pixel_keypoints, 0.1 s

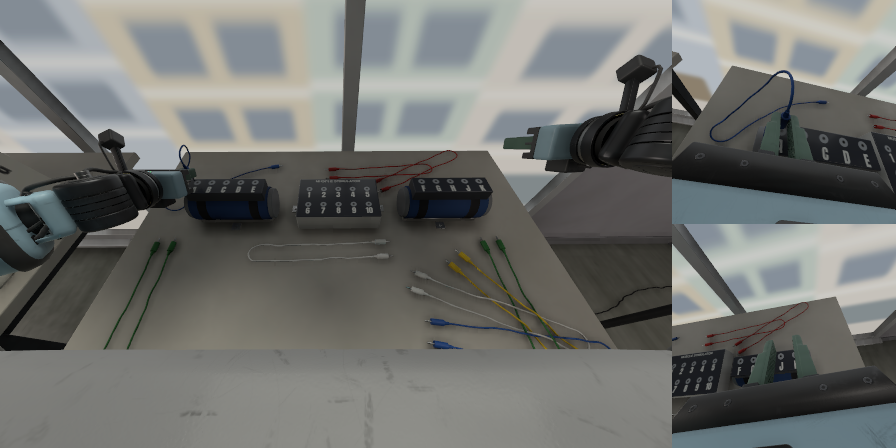R 353 -156 431, -6 -32 95, 100 -7 4, 25. L -348 -118 521, 0 -41 91, 100 0 0, 12. Base. Head 0 54. Camera 1304, 0 -59 -81

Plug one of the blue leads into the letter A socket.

R751375500 L314444505357424504348424504 B500500500
